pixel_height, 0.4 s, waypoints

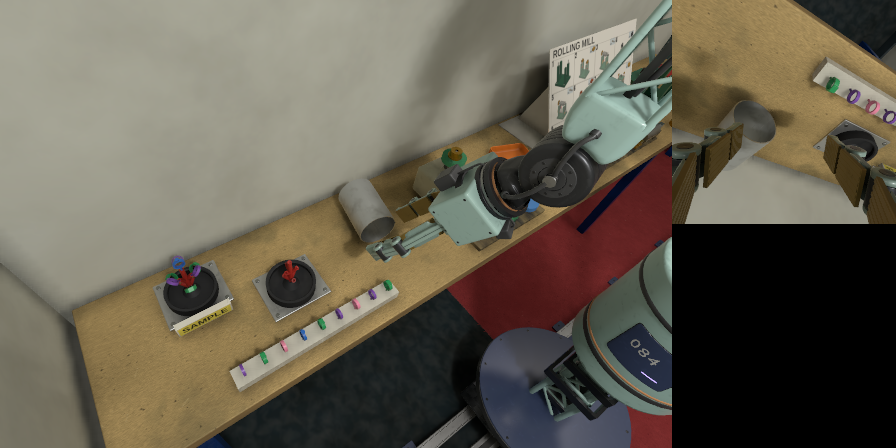R 146 589 461, -47 83 31, -56 -2 -83, 108. Camera 718, 4 78 63, 100 -5 0

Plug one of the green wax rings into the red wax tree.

R381240128483520494446
